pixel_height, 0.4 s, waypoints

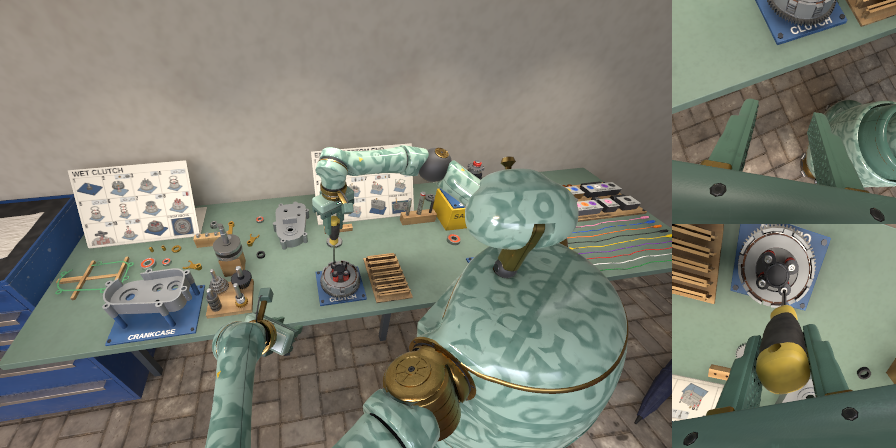R -11 604 663, -1 100 1, -79 0 -62, 32. L -121 691 399, 29 74 60, 90 0 -43, 42. Base. Camera 865, 0 67 75, 100 1 0

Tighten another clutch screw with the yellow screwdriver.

R333227259499608501490 L288324174 B500500500
